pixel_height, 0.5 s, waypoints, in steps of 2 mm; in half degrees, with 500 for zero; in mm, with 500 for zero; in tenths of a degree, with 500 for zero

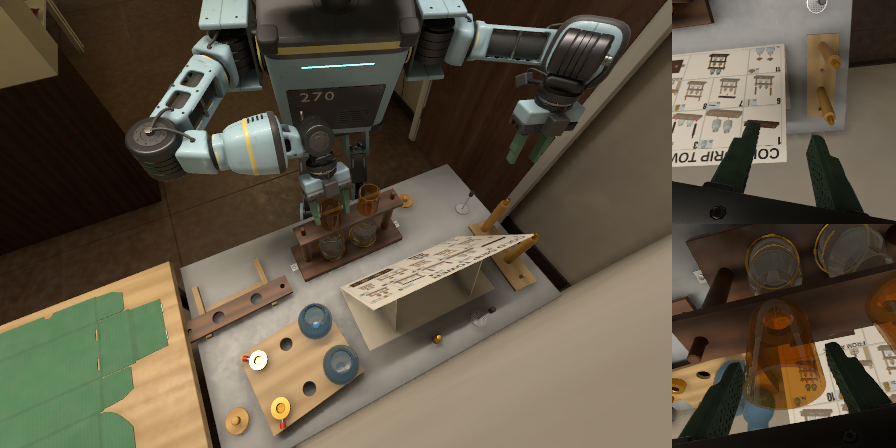R -9 654 425, 16 93 -34, 90 1 43, 70. L 414 501 477, 1 98 -17, 100 0 10, 42. Base. Camera 1604, 0 86 52, 100 0 0

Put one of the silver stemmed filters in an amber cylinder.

R330206489500500500500 L528164546508478509500 B500500500
